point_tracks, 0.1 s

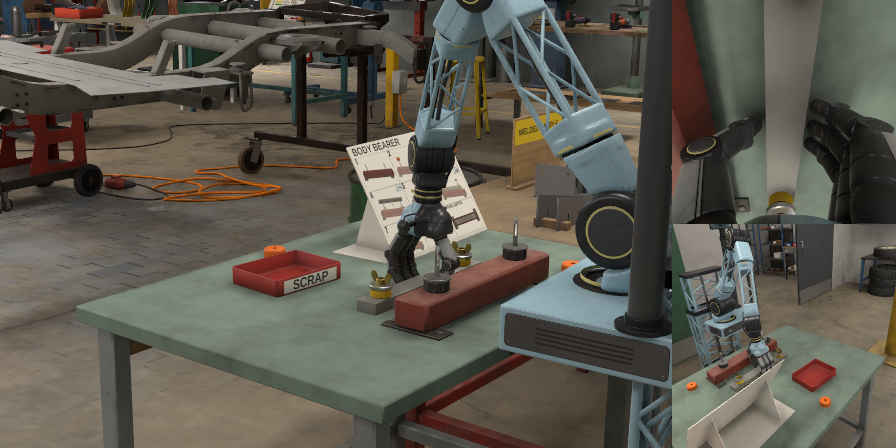R 189 120 2380, -3 96 27, -77 -19 61, 61, tips 0 -42 176, 30 42 178, 0 42 178, -30 42 178. Base. Camera 727, 0 -97 -25
0: (425.4, 225.0, 2.348)
1: (437.8, 282.6, 2.355)
2: (407.3, 274.2, 2.404)
3: (0.000, -0.042, 0.176)
4: (0.030, 0.042, 0.178)
5: (0.000, 0.042, 0.178)
6: (-0.030, 0.042, 0.178)
base: (0.000, 0.000, 0.000)

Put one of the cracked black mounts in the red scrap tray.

0: (425.4, 224.9, 2.348)
1: (438.2, 282.6, 2.355)
2: (407.0, 274.0, 2.405)
3: (0.000, -0.044, 0.176)
